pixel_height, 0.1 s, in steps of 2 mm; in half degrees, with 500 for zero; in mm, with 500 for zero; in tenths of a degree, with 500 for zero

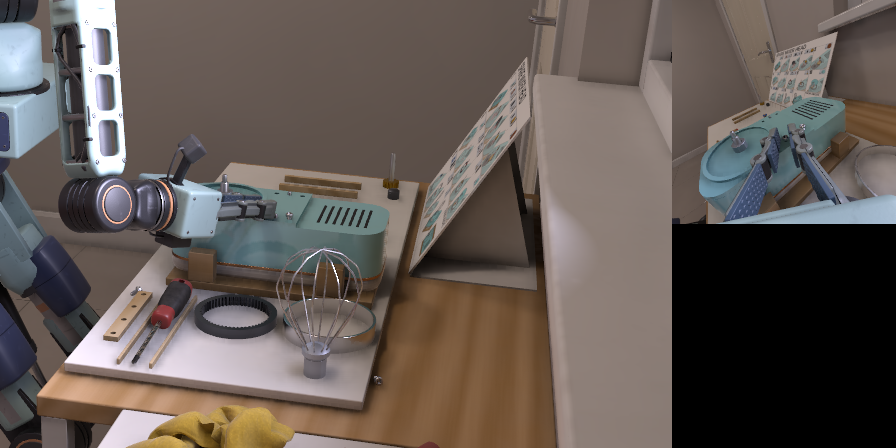R -78 508 1388, 61 24 75, 78 0 -63, 16. Base. Camera 1366, 2 35 93, 100 -6 0

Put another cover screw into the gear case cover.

R255200434498498500511 B500500500
